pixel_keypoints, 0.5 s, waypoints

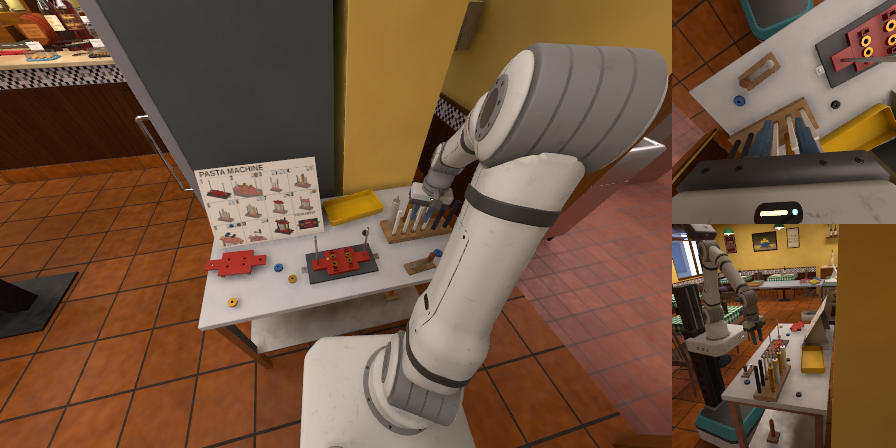R 272 -22 730, -4 62 78, -98 -19 10, 31. Base. Camera 721, 0 -66 -75

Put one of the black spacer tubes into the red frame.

R630401557623451536607443552 B500500500
